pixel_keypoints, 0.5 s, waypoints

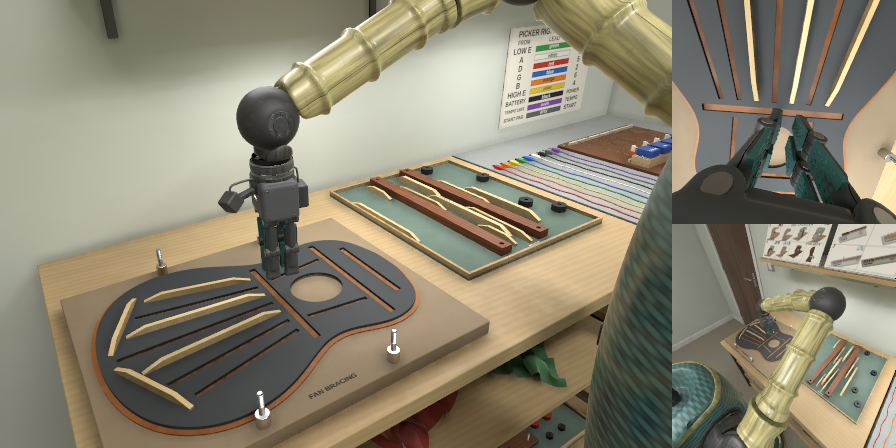R -90 60 807, 2 89 45, -36 -41 84, 16. Base. Camera 501, -2 -89 -45

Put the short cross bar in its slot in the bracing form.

R505396676505493667506480664 B500500500
